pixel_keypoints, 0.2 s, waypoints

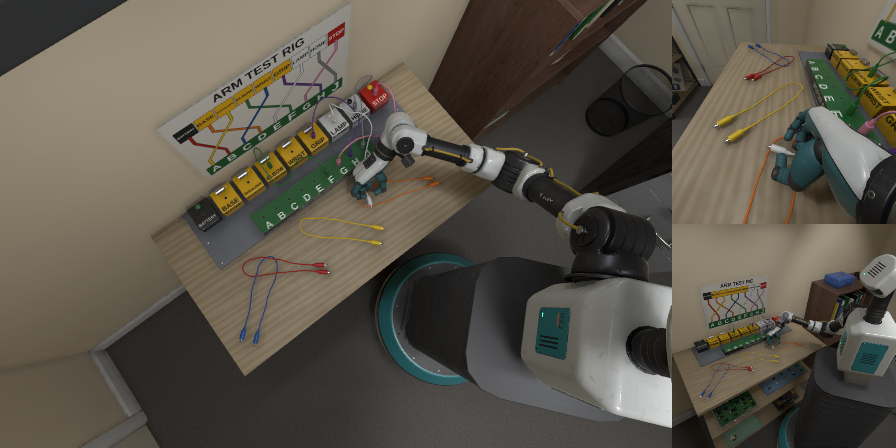R 102 -80 1110, 15 66 74, -96 29 -6, 11, tips 17 28 106, 17 65 108, 7 43 74, -10 40 66, -22 39 59. Base. Camera 1096, 1 -19 -98

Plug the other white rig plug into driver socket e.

R530417519537461517530464518t500500500i500501500m500500500r500500500l501500500 B500500500
